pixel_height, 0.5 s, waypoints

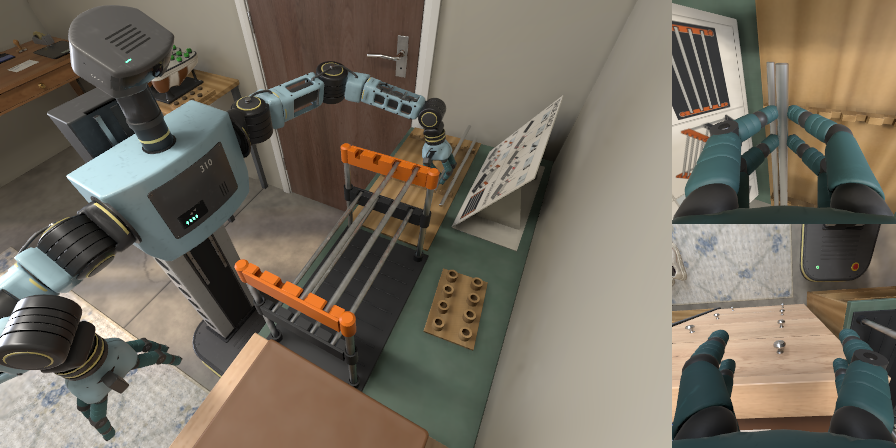R -375 580 168, 0 100 0, 55 0 83, 112, tips 19 -66 131, 19 66 131, -19 66 131, -19 -66 131. L 281 753 840, 22 97 -13, -83 26 49, 6, tips 19 10 131, 19 -12 131, -19 -12 131, -19 10 131. Base. Camera 835, -6 75 66, 100 7 0

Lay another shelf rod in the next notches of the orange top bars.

R135387255500500500500t500500500i500500500m500500500r500500500 L444136247500500500494t500485493i500522489m500522488r500480489 B500500500
